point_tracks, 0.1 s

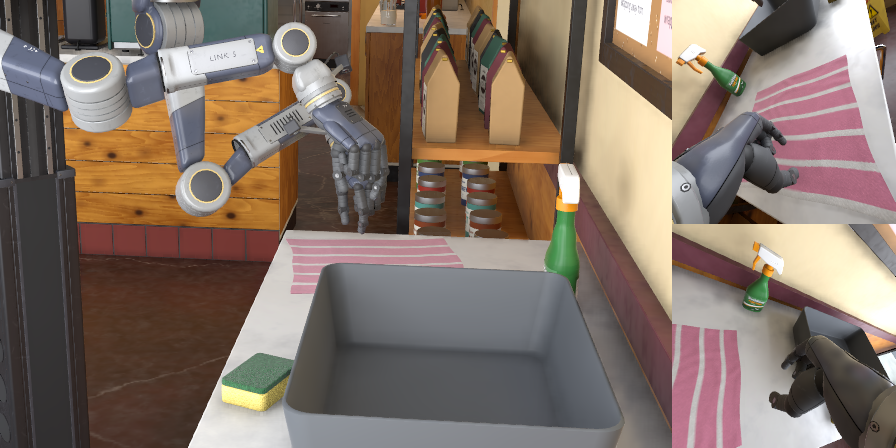R 36 -56 1556, -1 93 36, 84 20 -50, 25, tips 15 19 124, 15 74 126, 6 43 74, -10 40 66, -21 39 60. L 33 -3 1850, -2 95 30, -51 -27 82, 25, tips 15 -19 124, 15 -74 126, 6 -44 74, -10 -40 66, -21 -39 60. Camera 585, 2 -96 -29
0: (359.9, 111.7, 1.513)
1: (345.9, 184.2, 1.567)
2: (370.5, 189.6, 1.545)
3: (0.015, 0.019, 0.124)
4: (0.015, 0.074, 0.126)
5: (0.006, 0.043, 0.074)
6: (-0.010, 0.040, 0.066)
7: (-0.021, 0.039, 0.060)
10: (354.6, 158.0, 1.814)
11: (346.3, 218.0, 1.868)
12: (359.0, 224.5, 1.832)
13: (0.015, -0.019, 0.124)
14: (0.015, -0.074, 0.126)
15: (0.006, -0.044, 0.074)
16: (-0.010, -0.040, 0.066)
17: (-0.021, -0.039, 0.060)

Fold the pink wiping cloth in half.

0: (364.0, 119.5, 1.524)
1: (350.6, 191.1, 1.579)
2: (375.8, 195.9, 1.559)
10: (361.5, 156.3, 1.811)
11: (354.9, 215.5, 1.869)
12: (364.3, 222.9, 1.830)
15: (0.006, -0.044, 0.075)
